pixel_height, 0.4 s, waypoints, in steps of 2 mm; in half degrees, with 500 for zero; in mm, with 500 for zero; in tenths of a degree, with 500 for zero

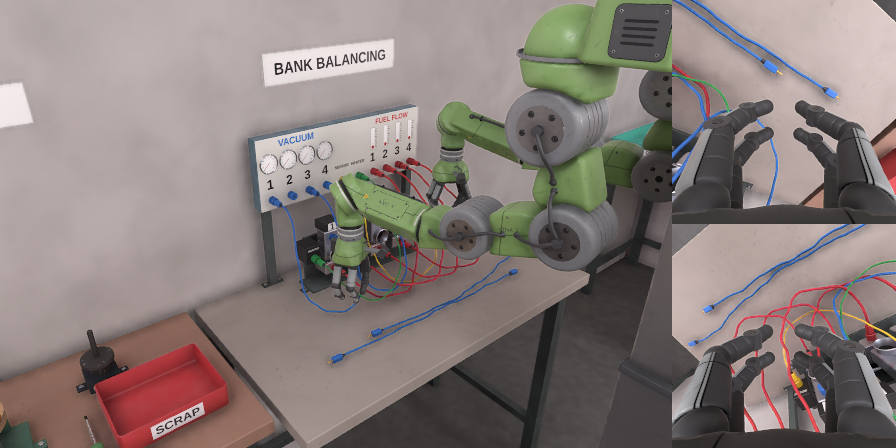R 290 586 1278, 0 100 -1, -99 0 -16, 23, tips 18 -19 147, 18 20 147, -18 20 147, -18 -19 147. L 21 680 1033, 1 100 -1, -43 0 -90, 23, tips 18 19 147, 18 -20 146, -18 -20 147, -18 20 147. Base. Camera 1590, -1 43 90, 100 3 0

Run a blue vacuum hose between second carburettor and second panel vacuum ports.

R479232465501556499501i500500500m500500500r500500500 L347311440500447501501t500500500i500500500m500499500r500500500 B500500500
